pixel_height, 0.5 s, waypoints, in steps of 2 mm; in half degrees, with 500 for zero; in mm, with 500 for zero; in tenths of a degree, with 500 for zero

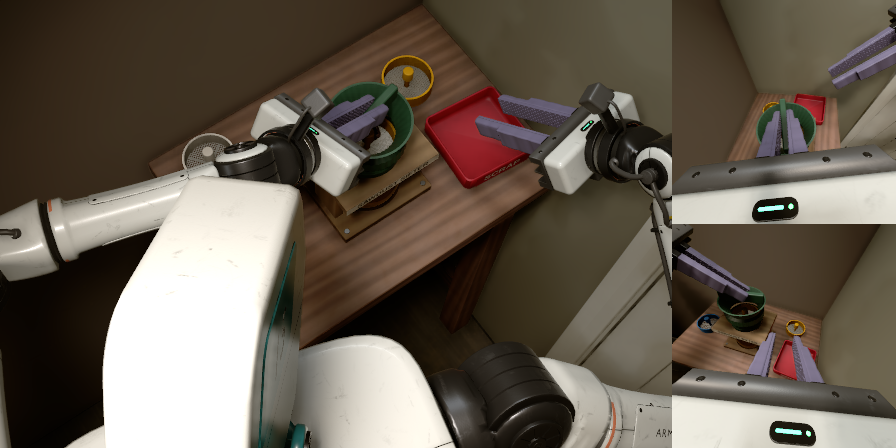R 204 1022 595, -57 59 57, 71 0 71, 33. L 46 1020 602, 52 56 64, 78 0 -63, 11. Base. Camera 2045, 0 92 40, 100 0 0

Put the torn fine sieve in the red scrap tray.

R440122507500498500500 L333116530500506500489 B500500500
